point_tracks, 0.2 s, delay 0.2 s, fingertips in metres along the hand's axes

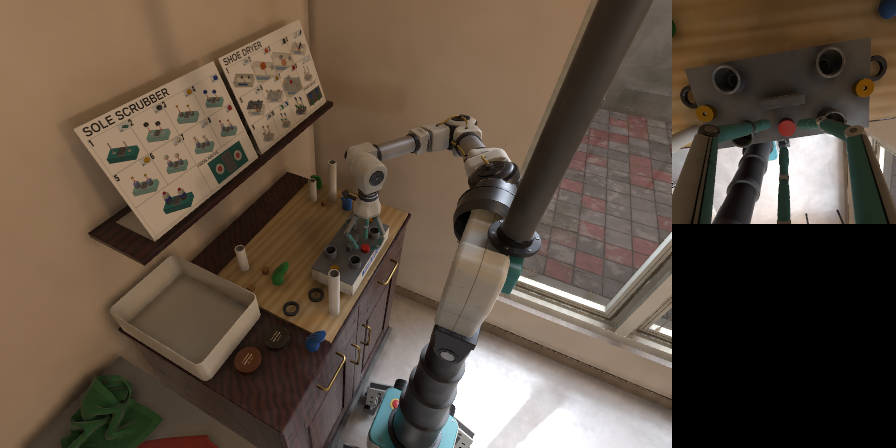R 95 64 1233, 1 72 69, 92 -27 27, 47, tips 0 -30 199, 26 15 199, -26 15 199. Base. Camera 1019, 0 -72 -69
0: (365.7, 215.9, 1.150)
1: (354.8, 245.4, 1.224)
2: (373.0, 239.6, 1.242)
3 thumb: (0.000, -0.030, 0.199)
4 index: (0.026, 0.015, 0.199)
5 middle: (-0.026, 0.015, 0.199)
base: (0.000, 0.000, 0.000)

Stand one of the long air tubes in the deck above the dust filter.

0: (355.4, 212.7, 1.048)
1: (343.5, 245.3, 1.121)
2: (363.9, 239.0, 1.140)
5 middle: (-0.027, 0.015, 0.200)
